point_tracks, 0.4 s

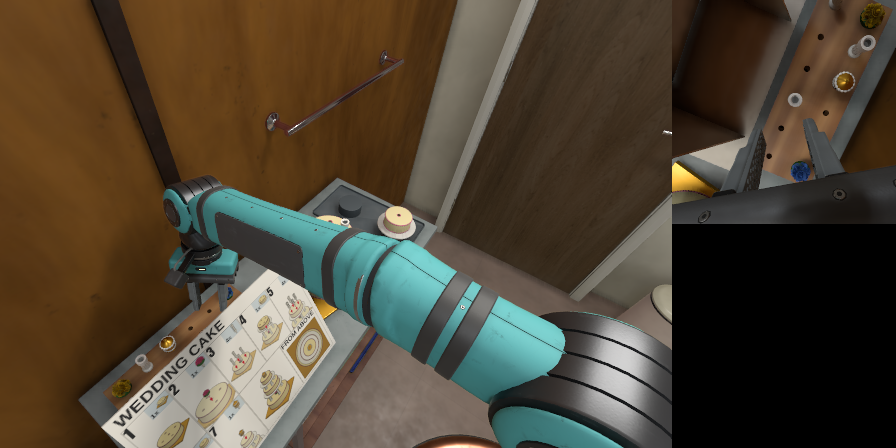R -250 158 683, -9 85 52, -99 -6 -8, 39. Camera 763, 6 -69 -72
0: (203.0, 253.8, 0.621)
1: (224.6, 303.0, 0.685)
2: (194.1, 301.9, 0.681)

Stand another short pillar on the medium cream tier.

0: (188.3, 277.0, 0.636)
1: (213.9, 325.1, 0.694)
2: (183.3, 327.2, 0.687)
